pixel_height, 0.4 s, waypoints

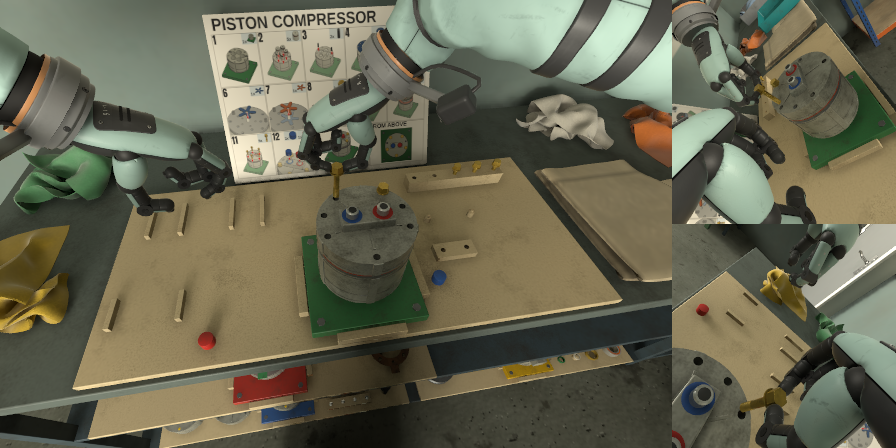R -1 253 288, 0 100 0, -100 0 1, 6, tips 15 25 91, 15 48 92, 6 38 53. L -149 237 217, 0 100 0, -89 0 -46, 15, tips 14 -20 91, 14 -58 91, 5 -37 62. Base. Head -1 37. Camera 460, 0 78 63, 100 -1 0

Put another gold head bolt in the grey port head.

R334170204509500498494t501506497i502493496m500500500 L190203223500500500501t500500500i500500500m500500500 B500500500
